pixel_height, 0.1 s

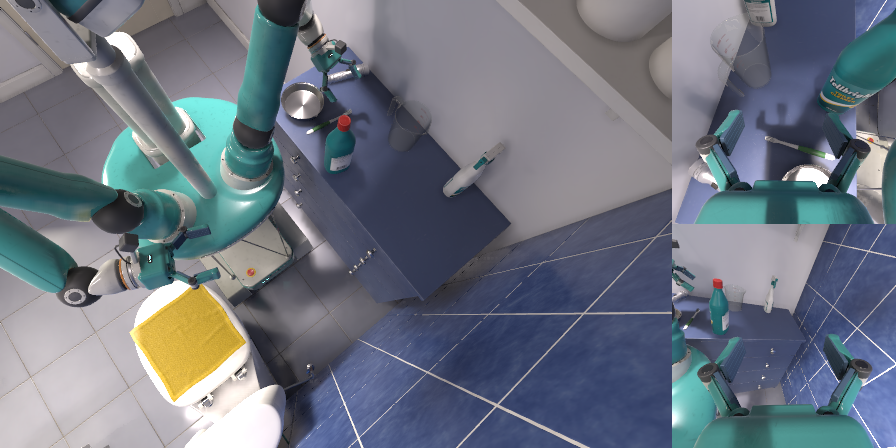R -190 658 127, 94 12 33, 35 -33 -87, 96. L 100 842 663, 61 64 -48, -68 10 -73, 96. Camera 1028, 8 96 27, 100 -8 0

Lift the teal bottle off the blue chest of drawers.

R214249370 L340095176488523498500
